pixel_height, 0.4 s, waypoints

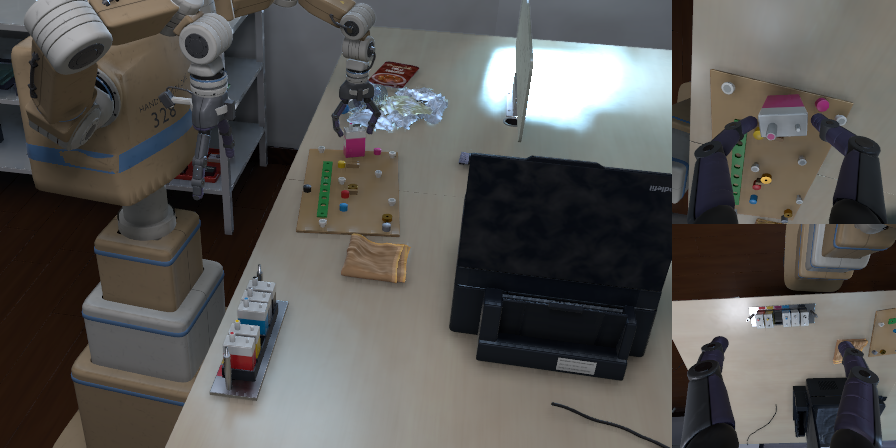R -194 708 1252, 0 100 0, 25 0 97, 126, tips 0 -74 146, 0 74 147. L 73 1011 2016, 0 100 0, 98 0 22, 63, tips 0 40 146, 0 -40 147. Base. Camera 1094, 1 55 84, 100 -2 0

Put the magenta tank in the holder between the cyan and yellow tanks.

R214169385500500500500t500500500i500500500 L354131079500500500498t500497500i500503500 B500500500
